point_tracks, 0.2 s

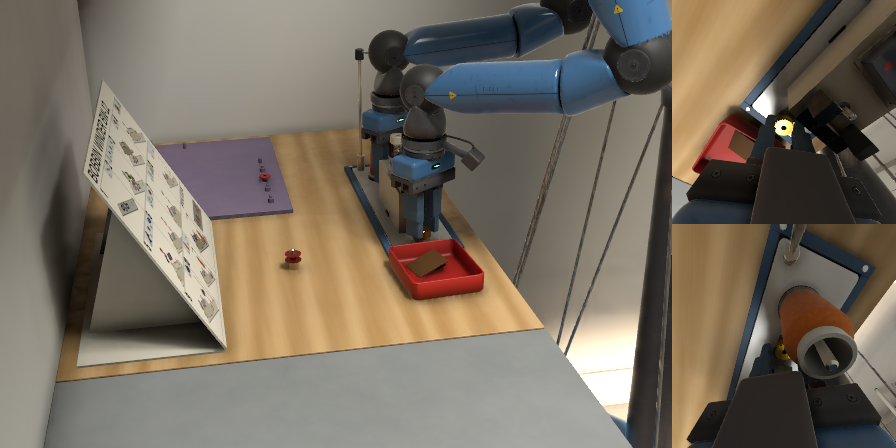R 98 -91 1727, 2 91 40, 75 -28 60, 33. L 137 3 1514, 2 91 41, 75 -29 60, 26. Base. Camera 1480, -3 -91 -41
0: (389.2, 109.1, 1.679)
1: (378.6, 176.7, 1.711)
2: (399.4, 169.3, 1.743)
10: (422.8, 153.5, 1.465)
11: (431.3, 220.6, 1.528)
12: (411.3, 228.9, 1.500)
base: (0.000, 0.000, 0.000)

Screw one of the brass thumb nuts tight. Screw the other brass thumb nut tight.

0: (389.1, 109.0, 1.679)
1: (385.8, 174.4, 1.720)
2: (392.3, 171.2, 1.734)
10: (422.9, 153.5, 1.465)
11: (425.0, 222.7, 1.521)
12: (418.0, 226.9, 1.507)
